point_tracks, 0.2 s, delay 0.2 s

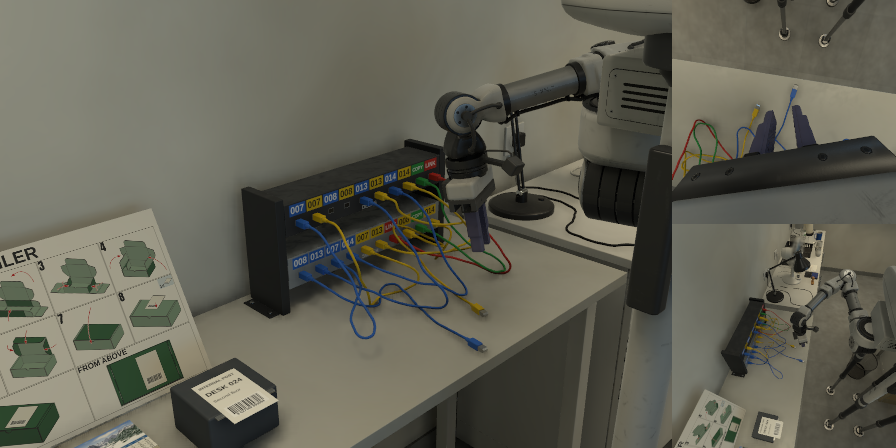R 246 29 1225, 22 93 29, -45 36 -82, 24. Camera 1457, -3 -93 -38
0: (467.9, 173.0, 1.190)
1: (483.1, 235.3, 1.243)
2: (475.7, 244.9, 1.207)

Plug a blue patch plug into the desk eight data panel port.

0: (469.1, 214.6, 1.209)
1: (486.2, 278.2, 1.247)
2: (468.4, 285.8, 1.223)
